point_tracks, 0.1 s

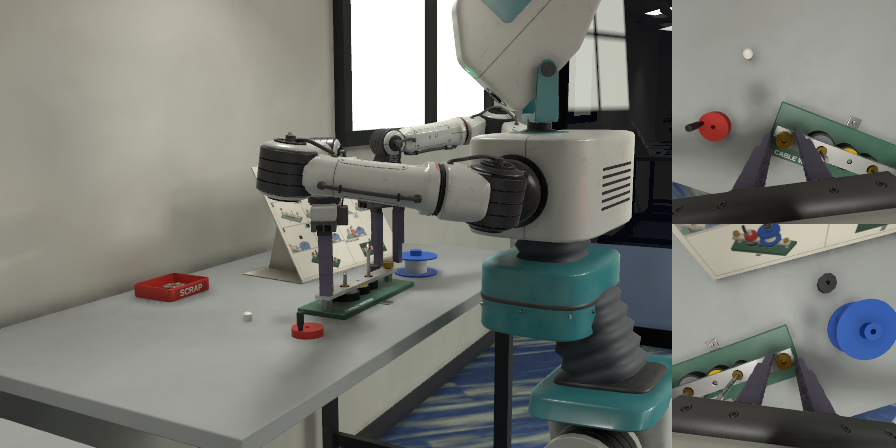R 117 77 1655, 2 99 15, 86 -9 50, 40. L -18 122 1437, 2 99 15, 2 -15 99, 40. Base. Camera 394, -2 -99 -15
0: (386.6, 204.2, 1.637)
1: (375.8, 258.8, 1.640)
2: (397.8, 255.8, 1.670)
10: (324.0, 224.8, 1.418)
11: (326.1, 282.1, 1.466)
12: (324.9, 289.4, 1.407)
base: (0.000, 0.000, 0.000)

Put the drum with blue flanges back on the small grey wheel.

0: (388.7, 194.6, 1.644)
1: (371.7, 250.3, 1.633)
2: (405.8, 244.9, 1.691)
10: (323.9, 219.4, 1.416)
11: (322.7, 277.0, 1.464)
12: (328.2, 283.9, 1.406)
